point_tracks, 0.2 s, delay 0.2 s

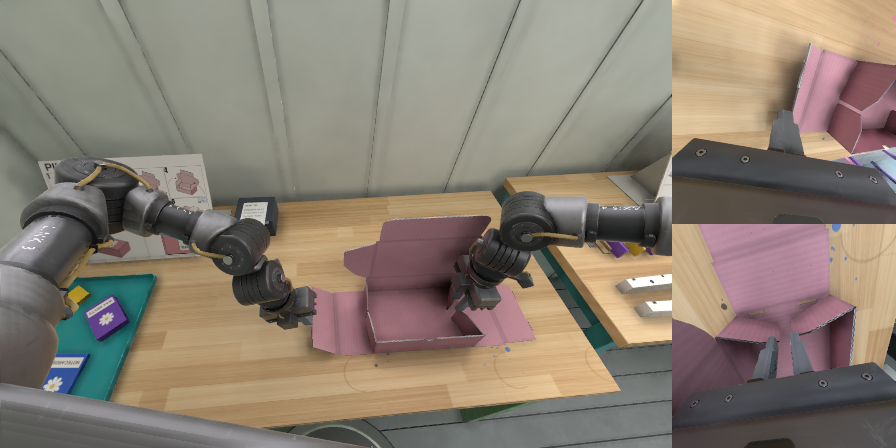R 298 188 678, -5 65 76, 7 76 -65, 19. L -69 226 661, 33 57 75, 94 -25 -23, 0. Base. Head 8 49. Camera 714, 0 -65 -76
0: (479.9, 275.1, 0.587)
1: (455.0, 292.9, 0.690)
2: (460.6, 307.8, 0.665)
10: (282.1, 299.8, 0.571)
11: (309.9, 317.7, 0.659)
12: (302.1, 319.1, 0.664)
base: (0.000, 0.000, 0.000)
head: (0.138, 0.862)

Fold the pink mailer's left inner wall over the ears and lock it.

0: (479.3, 276.4, 0.591)
1: (454.6, 294.3, 0.694)
2: (460.2, 309.0, 0.669)
10: (285.4, 300.7, 0.572)
11: (313.3, 317.8, 0.660)
12: (305.5, 319.2, 0.665)
base: (0.000, 0.000, 0.001)
